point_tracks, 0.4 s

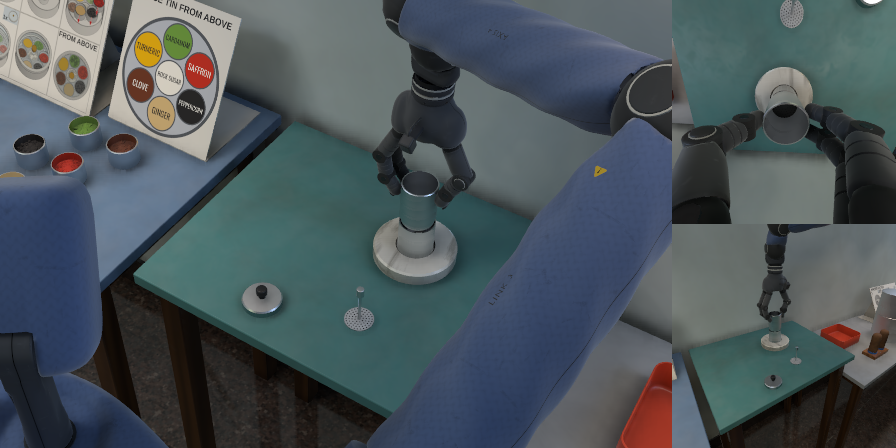R 130 -56 1463, -2 70 71, -85 -39 36, 49, tips 0 -36 177, 15 36 179, -15 36 178. Base. Camera 1150, 1 -70 -71
0: (427.7, 124.8, 1.378)
1: (441.0, 194.7, 1.451)
2: (400.8, 177.4, 1.476)
3: (0.000, -0.036, 0.177)
4: (0.015, 0.036, 0.179)
5: (-0.015, 0.036, 0.178)
base: (0.000, 0.000, 0.000)

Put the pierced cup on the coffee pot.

0: (427.0, 130.9, 1.386)
1: (435.9, 198.1, 1.462)
2: (404.6, 184.7, 1.481)
3: (0.000, -0.025, 0.175)
4: (0.015, 0.027, 0.177)
5: (-0.015, 0.028, 0.177)
